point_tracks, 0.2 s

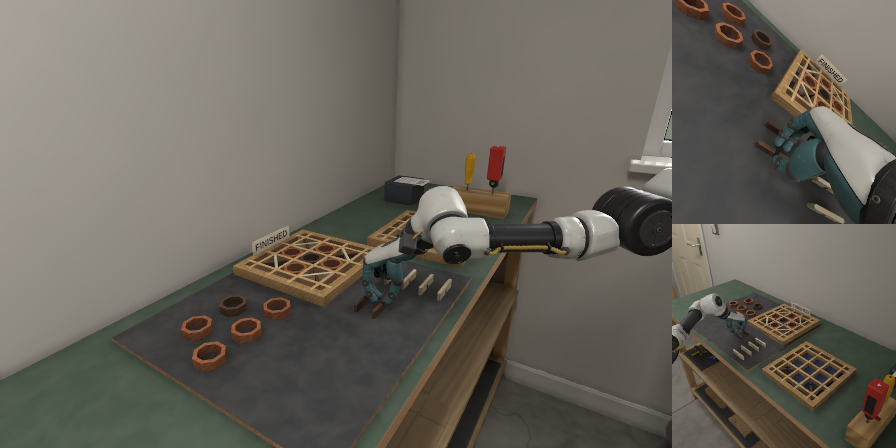R 93 146 798, 2 93 36, -83 -19 52, 12, tips 15 33 124, 24 61 125, 6 60 125, -10 40 66, -21 39 59. Base. Camera 469, -2 -93 -36
0: (382.5, 241.1, 0.754)
1: (388.5, 297.9, 0.789)
2: (374.1, 293.4, 0.806)
3: (0.015, 0.033, 0.124)
4: (0.024, 0.061, 0.125)
5: (0.006, 0.060, 0.125)
6: (-0.010, 0.040, 0.066)
7: (-0.021, 0.039, 0.059)
base: (0.000, 0.000, 0.000)

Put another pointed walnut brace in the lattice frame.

0: (382.7, 246.5, 0.758)
1: (388.5, 302.8, 0.793)
2: (374.3, 298.2, 0.810)
5: (0.005, 0.061, 0.125)
7: (-0.021, 0.040, 0.059)
